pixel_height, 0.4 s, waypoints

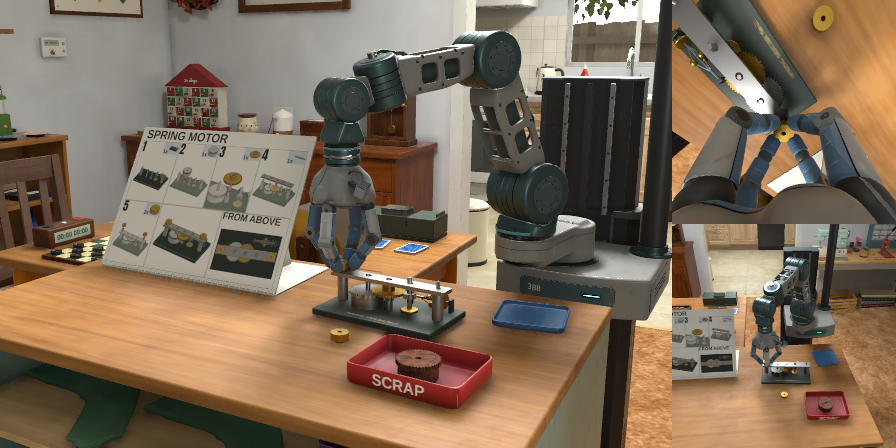R 8 339 1205, 0 100 0, -89 0 45, 21, tips 0 -20 156, 20 0 157, 0 20 157, -20 0 157. Base. Camera 423, 0 23 97, 100 1 0

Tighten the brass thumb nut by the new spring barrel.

R342258084500605501485t500509496i484500492m500483491r517500492
